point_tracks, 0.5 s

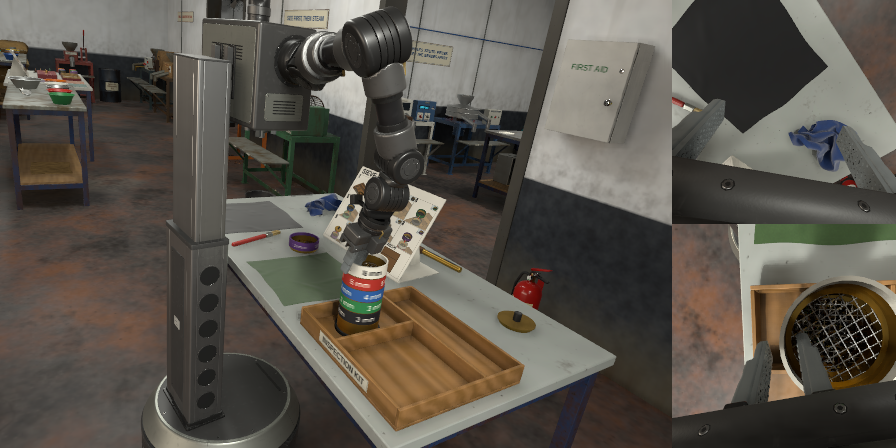R 36 98 1107, -34 77 54, 74 -14 66, 25. L -280 -367 1902, -12 94 33, 38 -27 88, 110. Base. Camera 654, 12 -93 -34
0: (369.7, 225.5, 1.042)
1: (343.2, 266.9, 1.092)
2: (357.1, 262.9, 1.122)
10: (267.2, 101.0, 1.862)
11: (273.2, 130.1, 1.959)
12: (256.6, 133.2, 1.844)
base: (0.000, 0.000, 0.000)

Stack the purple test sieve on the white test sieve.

0: (373.1, 213.6, 1.031)
1: (346.1, 255.9, 1.081)
2: (360.2, 252.2, 1.112)
10: (267.2, 101.0, 1.862)
11: (273.2, 130.1, 1.959)
12: (256.5, 133.1, 1.844)
